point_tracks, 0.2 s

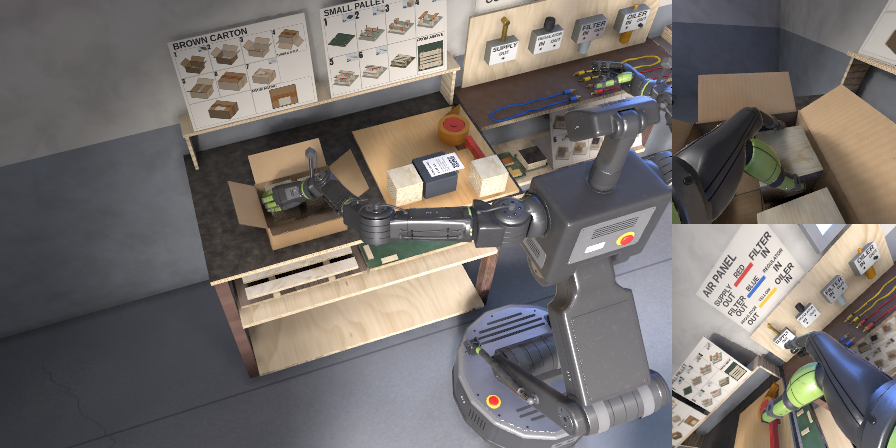R 783 -448 1812, -95 -6 32, 26 -70 67, 96, tips 15 -12 123, 21 106 124, 4 106 125, -13 107 122, -28 104 102. L -174 -97 1898, -24 3 97, 94 -25 24, 83, tips 15 4 125, 21 -95 127, 4 -94 126, -13 -94 122, -27 -98 106. Base. Camera 1481, -6 -63 -77
0: (639.7, 73.1, 1.774)
1: (596.0, 84.5, 1.773)
2: (595.0, 64.0, 1.850)
3: (0.015, -0.012, 0.123)
4: (0.021, 0.106, 0.124)
5: (0.004, 0.106, 0.125)
6: (-0.013, 0.107, 0.122)
7: (-0.028, 0.104, 0.102)
10: (285.9, 188.8, 1.782)
11: (295.2, 188.3, 1.910)
12: (263.8, 196.2, 1.885)
13: (0.015, 0.004, 0.125)
14: (0.021, -0.095, 0.127)
15: (0.004, -0.094, 0.126)
16: (-0.013, -0.094, 0.122)
17: (-0.027, -0.098, 0.106)
base: (0.000, 0.000, 0.000)

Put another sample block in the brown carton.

0: (639.7, 73.2, 1.774)
1: (596.0, 84.5, 1.773)
2: (595.0, 64.0, 1.850)
10: (285.7, 188.9, 1.781)
11: (292.9, 189.0, 1.908)
12: (266.1, 195.8, 1.887)
13: (0.015, -0.033, 0.125)
14: (0.020, -0.082, 0.129)
15: (0.005, -0.083, 0.126)
16: (-0.012, -0.088, 0.122)
17: (-0.027, -0.096, 0.106)
